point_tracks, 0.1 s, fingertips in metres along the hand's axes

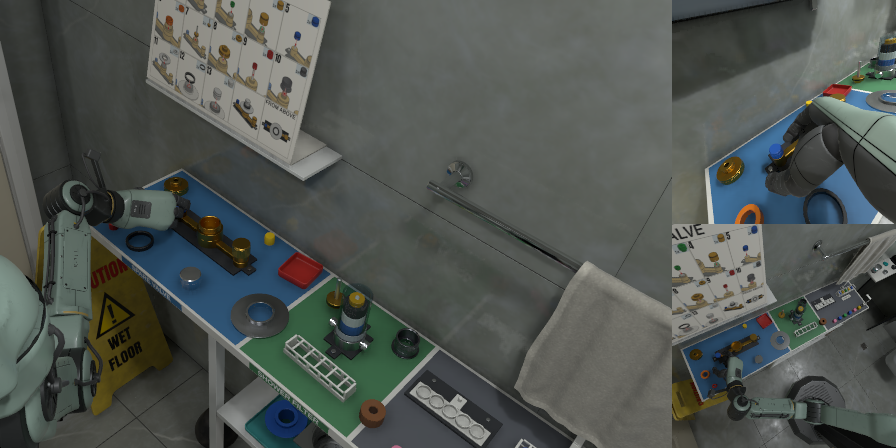R -378 -44 1411, -3 0 100, 99 13 3, 39, tips 19 16 149, 19 97 150, 8 52 90, -14 48 80. Camera 988, 12 -76 -64
0: (150.8, 201.3, 1.291)
1: (151.3, 201.3, 1.410)
2: (178.0, 204.7, 1.412)
3 thumb: (0.019, 0.016, 0.149)
4 index: (0.019, 0.097, 0.150)
5 middle: (0.008, 0.052, 0.090)
6 ring: (-0.014, 0.048, 0.080)

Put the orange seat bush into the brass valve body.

0: (143.0, 202.7, 1.293)
1: (136.9, 202.9, 1.407)
2: (165.0, 203.6, 1.416)
3 thumb: (0.019, 0.015, 0.149)
5 middle: (0.008, 0.052, 0.089)
